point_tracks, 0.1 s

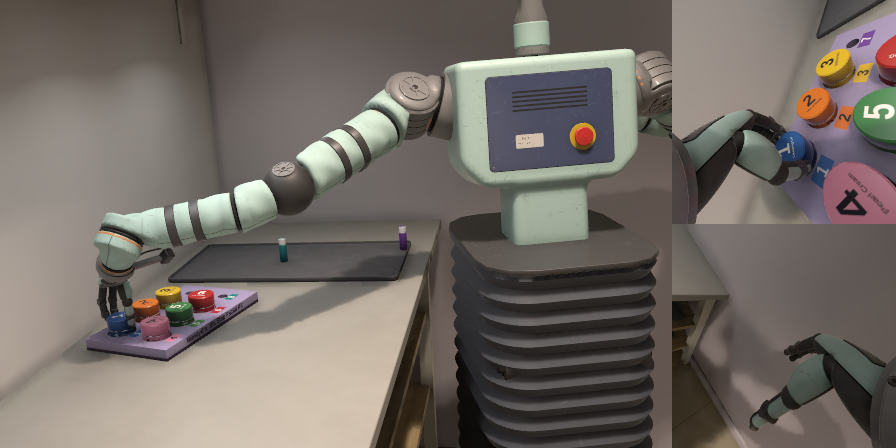R 502 -137 1888, 8 97 25, -7 -24 97, 81, tips 13 -10 103, 18 89 104, 3 90 105. L -394 174 1438, 7 96 25, 63 15 -76, 39, tips 23 -14 104, 19 -68 105, 3 -65 104. Base. Camera 544, -8 -96 -25
0: (544.8, 115.1, 1.858)
1: (552.4, 169.2, 1.839)
2: (538.8, 161.9, 1.937)
3: (0.013, -0.010, 0.103)
4: (0.018, 0.089, 0.104)
5: (0.003, 0.090, 0.105)
10: (108.5, 255.8, 1.407)
11: (125.3, 322.9, 1.415)
12: (111.4, 314.9, 1.460)
13: (0.023, -0.014, 0.104)
14: (0.019, -0.068, 0.105)
15: (0.003, -0.065, 0.104)
base: (0.000, 0.000, 0.000)

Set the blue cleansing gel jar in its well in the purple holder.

0: (544.2, 115.1, 1.858)
1: (551.8, 169.1, 1.839)
2: (538.2, 161.9, 1.937)
10: (110.4, 261.5, 1.411)
11: (125.5, 327.4, 1.423)
12: (115.4, 321.4, 1.458)
13: (0.018, -0.053, 0.089)
14: (0.018, -0.046, 0.100)
15: (0.005, -0.046, 0.098)
